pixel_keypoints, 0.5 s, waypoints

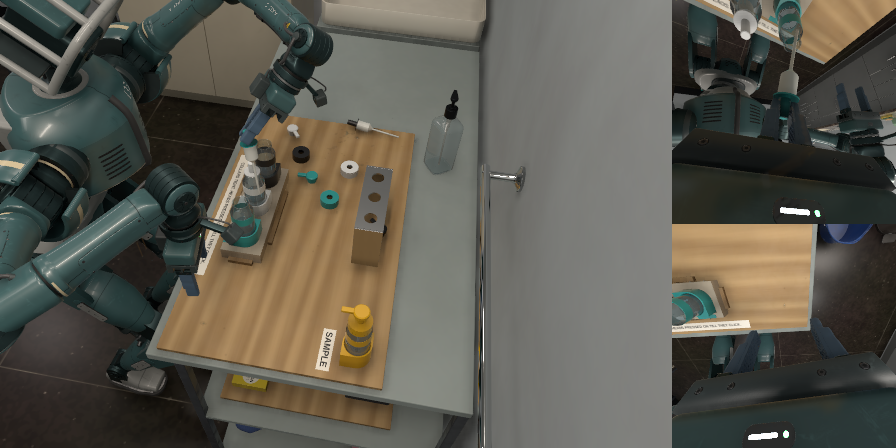R -245 82 953, -3 63 77, -1 77 -63, 70. L -170 -170 1037, -61 70 37, 20 59 -78, 13. Base. Camera 1004, 3 -63 -78

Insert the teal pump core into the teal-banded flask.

R348504500 L435320471395393480393382467 B500500500
